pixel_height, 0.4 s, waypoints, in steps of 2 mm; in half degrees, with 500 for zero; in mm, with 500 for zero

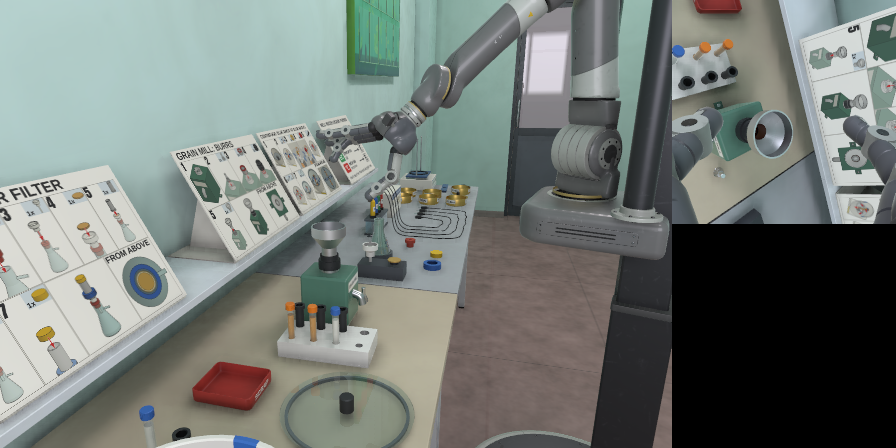R 39 199 1127, -72 69 -5, -61 -60 51, 107, tips 0 -66 176, 30 119 162, 0 64 178, -30 119 162. Camera 1397, -1 28 96, 100 2 0

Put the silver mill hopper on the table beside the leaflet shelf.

R346179589470550499501t500500500i500505496m500501500r500505496
